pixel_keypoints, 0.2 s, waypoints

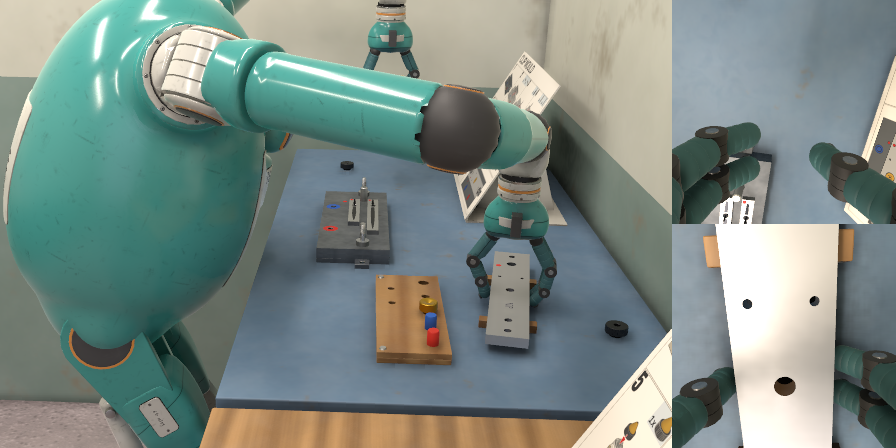R 257 98 1233, -1 94 35, 98 8 -19, 54, tips 0 -36 146, 12 36 147, -12 35 147. L 108 -266 1709, 0 94 35, 100 -2 6, 30, tips 0 24 145, 12 -22 147, -12 -22 147. Base. Camera 533, 2 -94 -34

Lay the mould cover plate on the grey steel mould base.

R678484500652595499690600502t500529491i500478495m500477494 L553216500564305500538305500t500500501i500499500m500499500 B500500500
